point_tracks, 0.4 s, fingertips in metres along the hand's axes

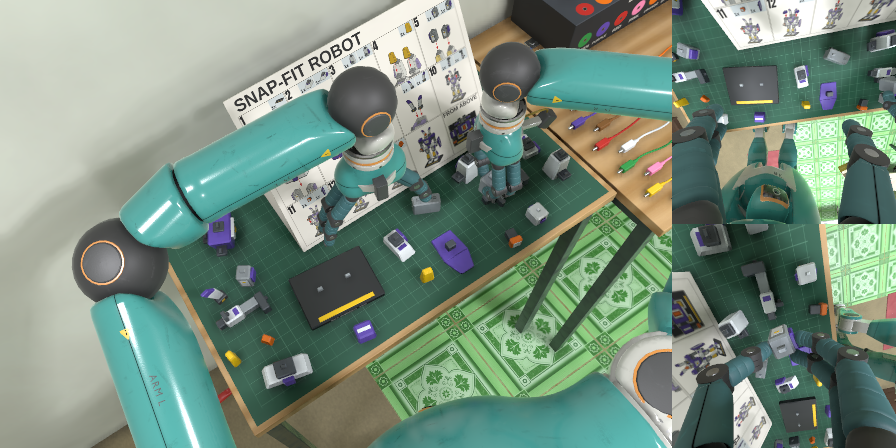R 244 -70 903, 13 50 86, 33 80 -51, 21, tips 0 -21 145, 12 19 147, -12 14 146. L 55 -16 792, 12 47 88, 93 -36 6, 126, tips 0 75 145, 12 -74 147, -12 -74 147. Base. Camera 898, -12 -47 -88
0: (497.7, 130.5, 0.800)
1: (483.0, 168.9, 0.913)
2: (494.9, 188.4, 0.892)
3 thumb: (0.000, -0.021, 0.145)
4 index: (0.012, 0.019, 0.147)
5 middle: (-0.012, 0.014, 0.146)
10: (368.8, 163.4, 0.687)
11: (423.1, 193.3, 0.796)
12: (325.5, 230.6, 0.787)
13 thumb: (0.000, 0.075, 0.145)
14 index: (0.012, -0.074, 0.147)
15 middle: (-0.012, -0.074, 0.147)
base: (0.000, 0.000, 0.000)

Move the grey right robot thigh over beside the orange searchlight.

0: (488.1, 174.4, 0.828)
1: (476.4, 210.9, 0.937)
2: (484.5, 222.6, 0.925)
3 thumb: (0.000, -0.013, 0.143)
4 index: (0.012, 0.009, 0.144)
5 middle: (-0.012, 0.011, 0.145)
10: (368.7, 163.3, 0.686)
11: (423.0, 193.2, 0.796)
12: (325.4, 230.5, 0.787)
